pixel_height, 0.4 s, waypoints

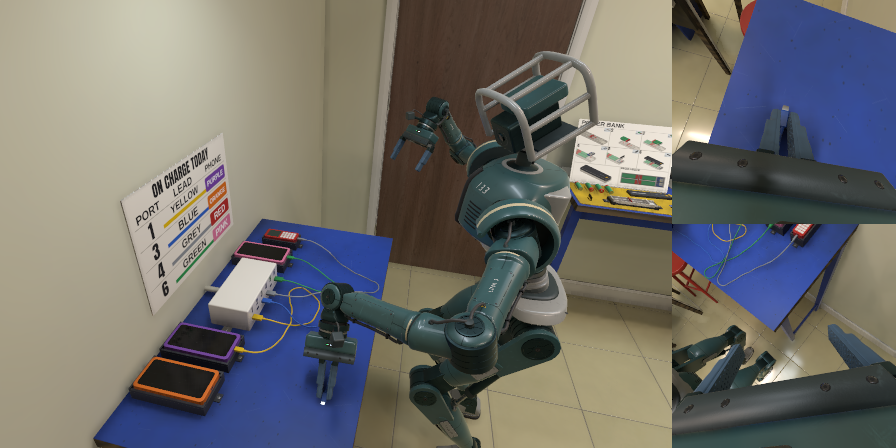R 262 524 1281, -46 82 -34, -60 0 80, 110. L 3 767 547, -11 81 -58, -98 0 18, 11. Base. Camera 782, 2 52 85, 100 -4 0

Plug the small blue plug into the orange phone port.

R405161259 L313381053500523501489
